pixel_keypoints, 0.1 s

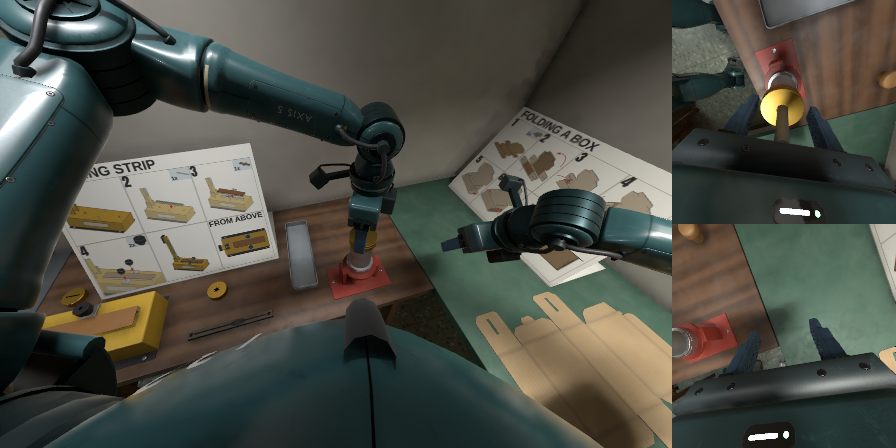R 277 44 486, -6 24 97, 99 -9 9, 68. L 55 18 455, 0 67 74, 26 -72 65, 68. Base. Head 6 48. Camera 525, 0 -67 -74

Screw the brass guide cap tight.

R670512501 L533441500530489500522537500 B500500500
